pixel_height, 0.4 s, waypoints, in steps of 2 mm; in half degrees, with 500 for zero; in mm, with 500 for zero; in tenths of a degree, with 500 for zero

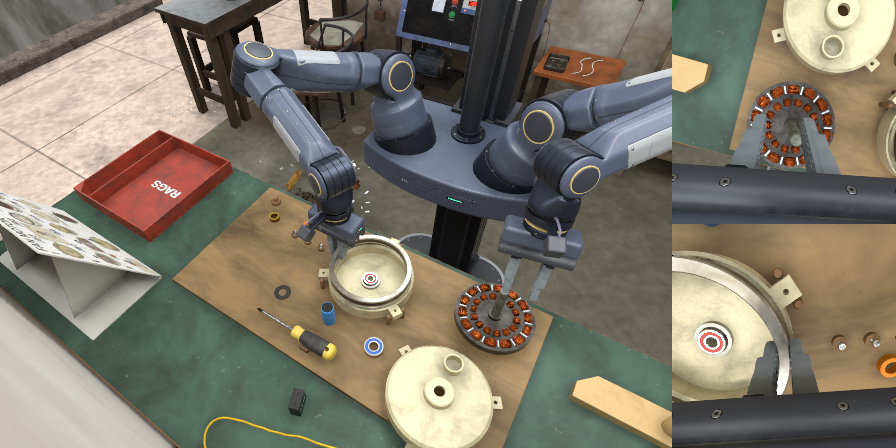R -43 741 577, -1 100 1, -83 -1 56, 11. L 272 628 393, -12 95 -27, -92 0 39, 33. Base. Camera 1673, -5 75 66, 100 7 0

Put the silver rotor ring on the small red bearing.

R338250465501500498489 L520287523 B500500500
